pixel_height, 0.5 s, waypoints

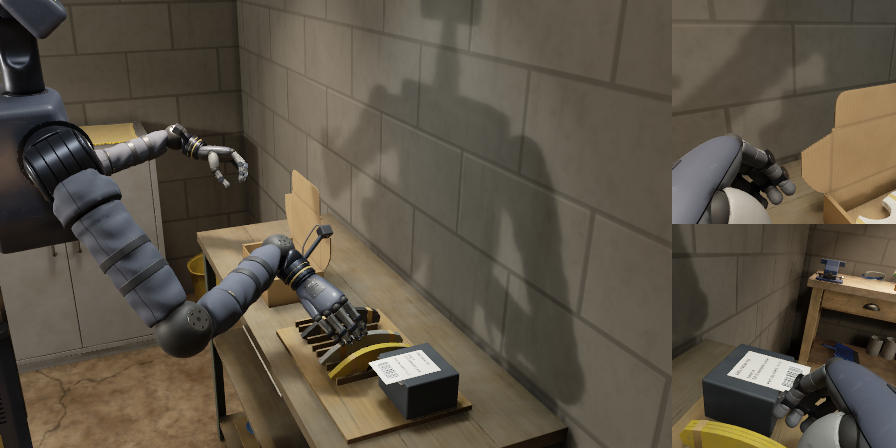R 37 694 1177, 56 83 2, 36 -23 -90, 27, tips 15 26 124, 21 68 126, 4 68 125, -12 69 122, -27 71 110. L -291 593 1822, 41 74 -54, -91 32 -25, 26, tips 15 -26 124, 21 -67 126, 4 -67 125, -12 -68 122, -28 -70 109. Base. Camera 809, 0 37 93, 100 0 0

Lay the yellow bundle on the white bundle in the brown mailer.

R369345075500500500492t500503500i500493499m500495500r500495500l500495500 L233179216500500500501t500500500i500500500m500501500r500500500l500500500 B500500500
